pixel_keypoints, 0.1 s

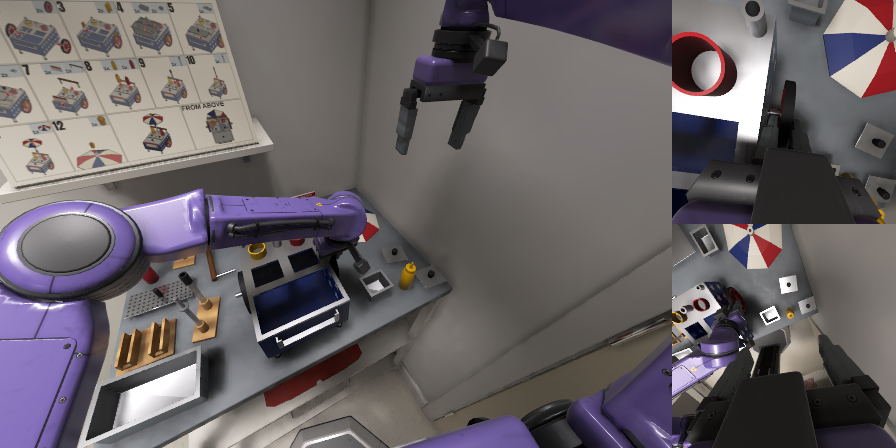R 166 -144 397, 0 73 68, 98 -14 15, 94. L -14 84 603, -15 48 86, 90 -29 32, 19. Base. Head -12 43. Camera 572, 0 -73 -68

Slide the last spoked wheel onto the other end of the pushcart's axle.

R616253500 L500516499500542499487549499 B500500500
